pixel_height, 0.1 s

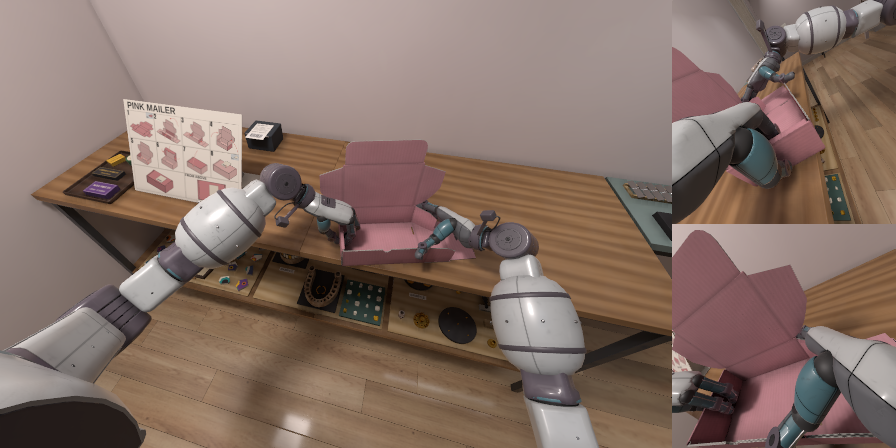R 210 579 482, -88 47 3, 13 17 98, 119, tips 21 -45 130, 29 160 130, 6 161 132. L 14 606 474, 14 99 0, -99 14 -5, 4, tips 22 -47 151, 30 -71 154, 6 -72 153. Base. Head 14 49. Camera 636, 0 75 66, 100 0 0

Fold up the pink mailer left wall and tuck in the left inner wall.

R408232048504499501500t490504502i500500500m500500500 L340238029500500500497t503476490i499520491m500509496 B500500500
